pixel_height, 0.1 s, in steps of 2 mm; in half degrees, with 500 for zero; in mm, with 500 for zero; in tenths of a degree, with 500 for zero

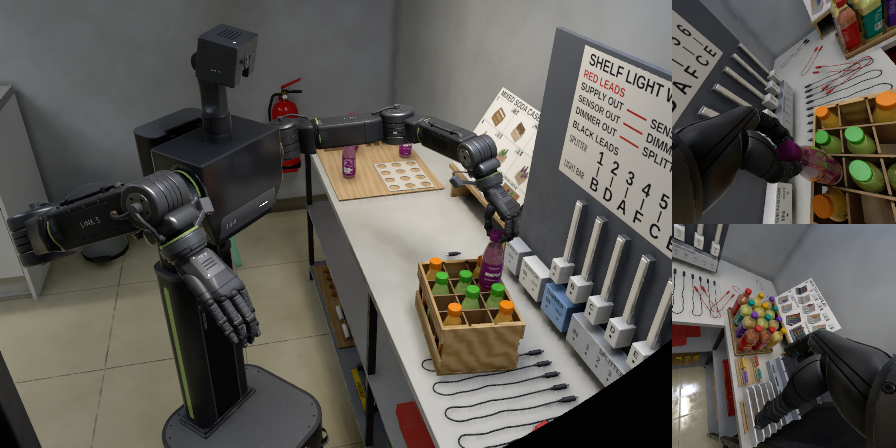R -162 554 639, 0 100 0, 82 0 -57, 81, tips 13 -10 103, 18 89 104, 3 90 105, -11 90 102, -24 88 86. L 371 728 1125, 0 100 1, -65 -1 76, 23, tips 14 -19 105, 20 -55 105, 6 -55 105, -9 -35 47, -18 -35 43. Base. Camera 1806, 0 52 85, 100 1 0

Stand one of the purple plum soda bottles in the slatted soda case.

R227319626t500500500 L496239533500500500485t500486497i499507498m499506498r500500500l500500500 B500500500
